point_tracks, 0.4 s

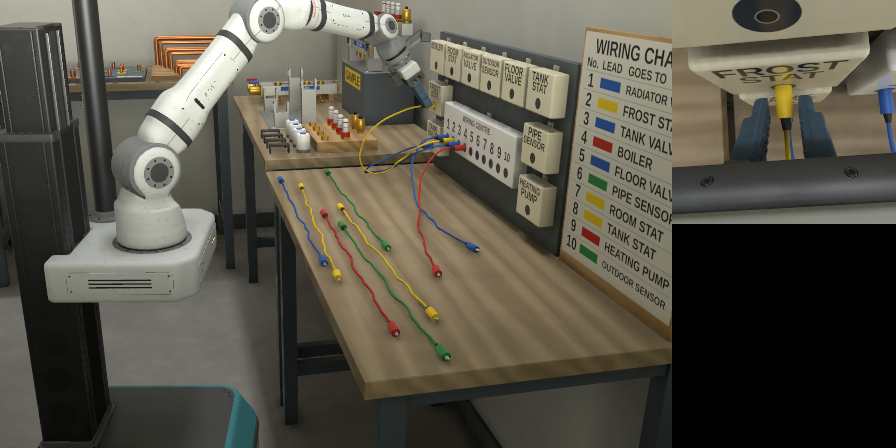R 234 -319 1901, 55 74 39, 21 32 -92, 23. Base. Camera 526, 0 -94 -33
0: (400.9, 63.1, 1.855)
1: (421.8, 99.7, 1.921)
2: (427.2, 102.4, 1.882)
base: (0.000, 0.000, 0.000)

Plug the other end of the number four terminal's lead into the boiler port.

0: (389.4, 54.7, 1.825)
1: (411.9, 92.3, 1.888)
2: (416.2, 94.9, 1.848)
